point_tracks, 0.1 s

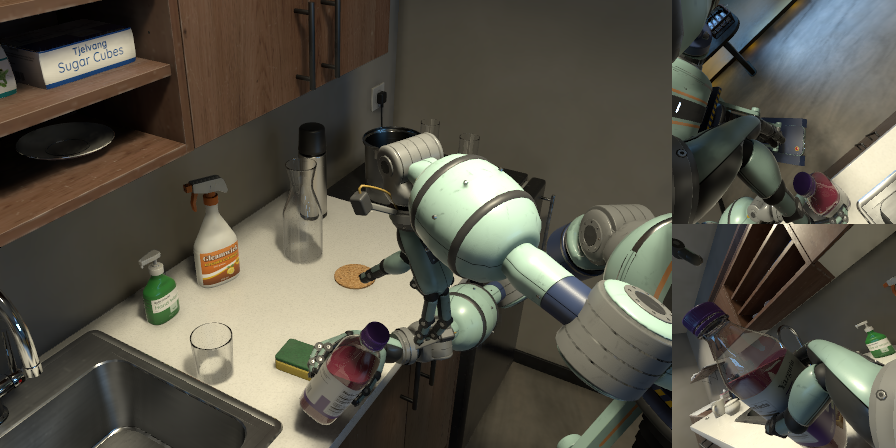R 2 259 1065, -53 63 -57, -80 -59 9, 65, tips 14 6 124, 20 86 125, 3 86 125, -13 87 122. L 83 114 910, -36 60 71, -69 -69 23, 96, tips 15 11 123, 24 -102 125, 6 -105 125, -10 -41 66. Camera 899, 0 -86 -51
0: (372.4, 328.4, 1.133)
1: (356.9, 397.3, 1.061)
2: (315.2, 365.6, 1.069)
3: (0.014, 0.006, 0.124)
4: (0.020, 0.086, 0.125)
5: (0.003, 0.086, 0.125)
6: (-0.013, 0.087, 0.122)
10: (435.3, 256.3, 0.825)
11: (365.5, 275.5, 0.924)
12: (424.5, 335.0, 0.897)
13: (0.015, 0.011, 0.123)
14: (0.024, -0.102, 0.125)
15: (0.006, -0.105, 0.125)
16: (-0.010, -0.041, 0.066)

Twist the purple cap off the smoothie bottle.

0: (372.8, 327.4, 1.132)
1: (353.7, 393.7, 1.061)
2: (319.3, 367.5, 1.067)
3: (0.019, 0.055, 0.112)
4: (0.020, 0.056, 0.120)
5: (0.004, 0.071, 0.122)
6: (-0.012, 0.080, 0.122)
10: (430.8, 266.8, 0.848)
11: (363.1, 286.4, 0.944)
12: (418.4, 342.4, 0.919)
13: (0.015, 0.008, 0.124)
14: (0.024, -0.096, 0.126)
15: (0.006, -0.100, 0.125)
